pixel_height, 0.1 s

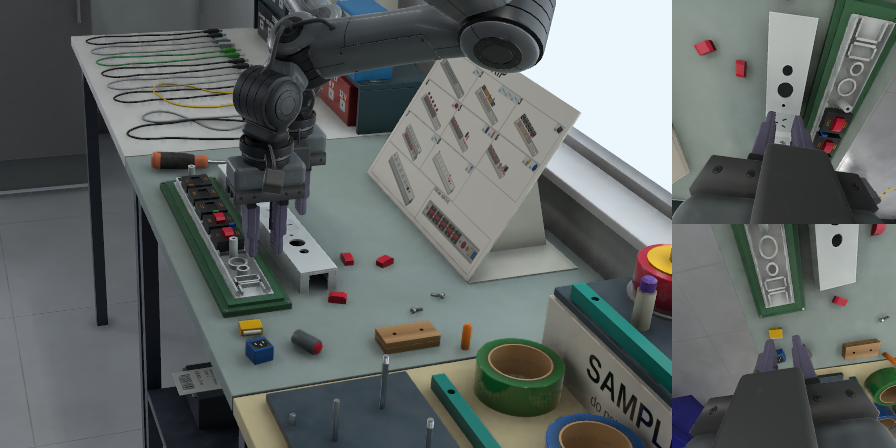R -64 666 1278, 0 100 0, 94 0 34, 25. L -36 702 1477, 0 100 0, -95 0 -31, 25. Base. Camera 786, 2 44 90, 100 -5 0

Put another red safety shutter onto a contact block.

R264244119 L328214077500502500509 B500500500
